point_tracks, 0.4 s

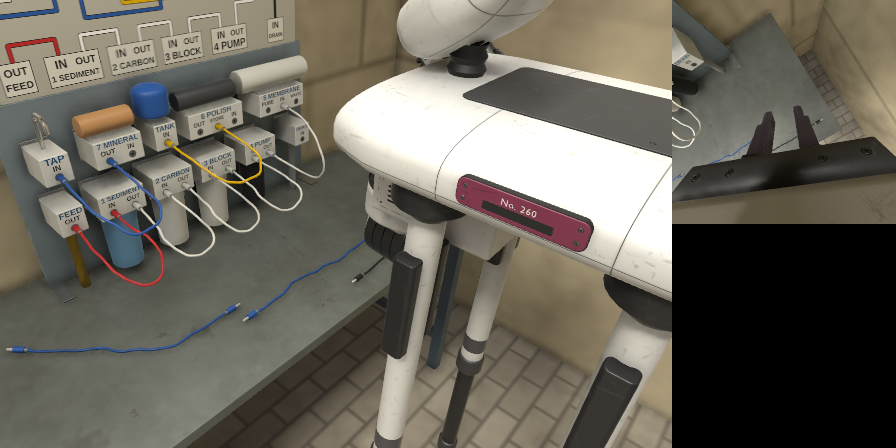R 257 -397 1432, -24 53 82, 88 -23 41, 28. Base. Camera 855, 3 -83 -55
0: (442.4, 50.2, 1.334)
1: (418.1, 85.1, 1.422)
2: (431.6, 83.2, 1.441)
base: (0.000, 0.000, 0.000)

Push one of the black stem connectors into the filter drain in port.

0: (464.6, 77.9, 1.369)
1: (444.0, 109.1, 1.468)
2: (459.5, 108.9, 1.474)
